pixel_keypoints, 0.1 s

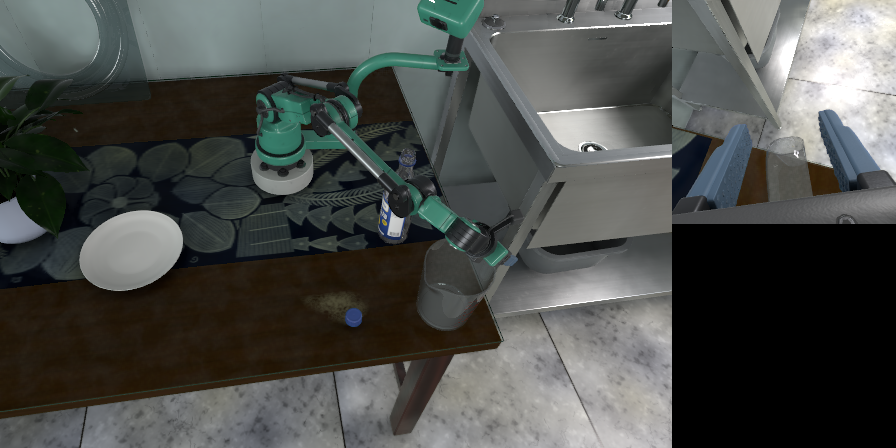R 294 45 842, 58 16 80, 52 68 -52, 47. Camera 800, 3 -63 -78

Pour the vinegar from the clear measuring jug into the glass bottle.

R638522500655526489667544511
